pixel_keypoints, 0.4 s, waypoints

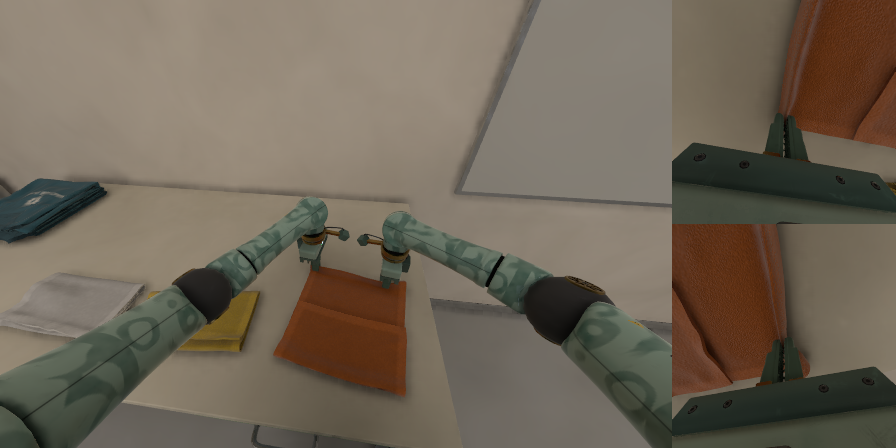R 146 169 649, -1 76 64, 26 -62 74, 4. L -61 129 696, 1 76 65, -26 63 -74, 4. Base. Head 7 40. Camera 1400, 0 -77 -64

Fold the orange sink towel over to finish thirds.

R558539434549588447550581438 L473514436475561449478555440 B500500500 E501500
